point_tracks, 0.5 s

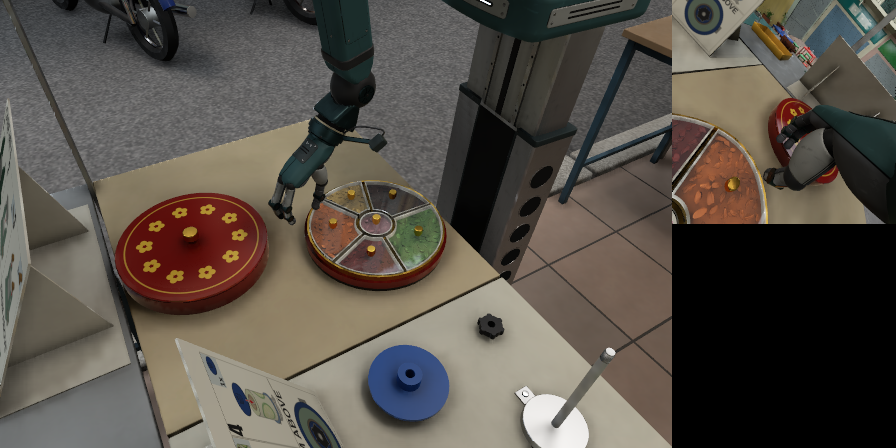R -61 -26 891, -4 73 69, -80 39 -45, 43, tips 15 18 124, 24 75 125, 6 76 126. Base. Camera 701, 1 -71 -70
0: (300.5, 154.5, 0.808)
1: (315.4, 202.2, 0.905)
2: (286.8, 215.2, 0.877)
3: (0.015, 0.018, 0.124)
4: (0.024, 0.075, 0.125)
5: (0.006, 0.076, 0.126)
base: (0.000, 0.000, 0.000)

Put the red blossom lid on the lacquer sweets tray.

0: (221.9, 160.4, 0.793)
1: (247.4, 208.7, 0.889)
2: (214.6, 220.2, 0.865)
